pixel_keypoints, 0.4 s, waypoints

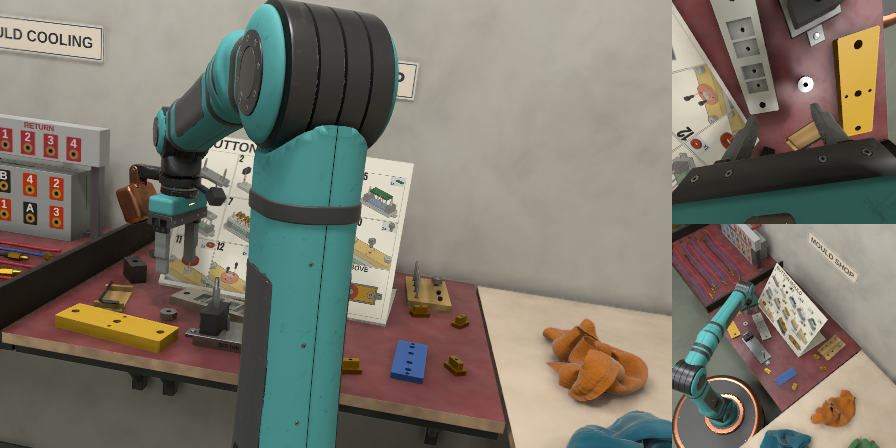R -280 64 1065, -11 96 24, -33 19 -92, 72. Base. Camera 444, 11 -96 -24

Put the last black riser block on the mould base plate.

R303427607323514591278520620
